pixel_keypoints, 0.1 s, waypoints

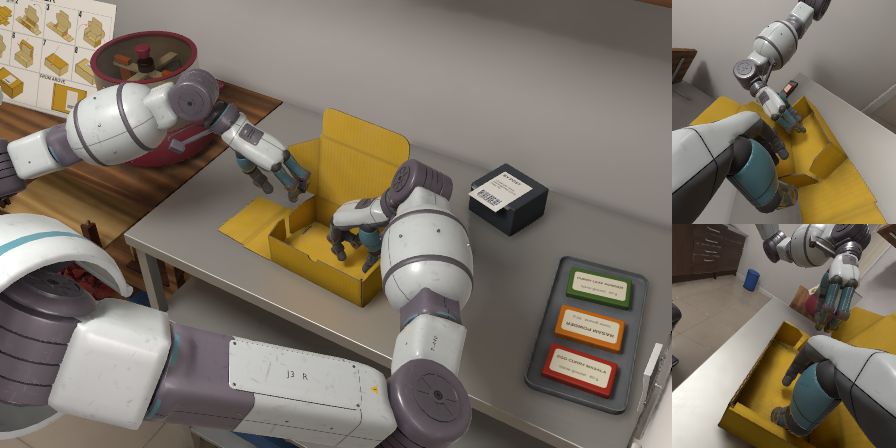R 36 69 1497, -1 74 67, -81 -40 43, 23, tips 21 28 153, 22 88 155, 8 55 93. L -112 -70 1537, 29 61 74, -86 -18 48, 44, tips 21 -25 153, 29 -90 155, 6 -90 154. Base. Camera 1085, -2 -75 -66

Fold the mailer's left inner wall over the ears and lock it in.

R519495509527570509509555509t500500500i499499500m500500500 L416391505430444505453450506t500500499i500500500m500500500 B500500500
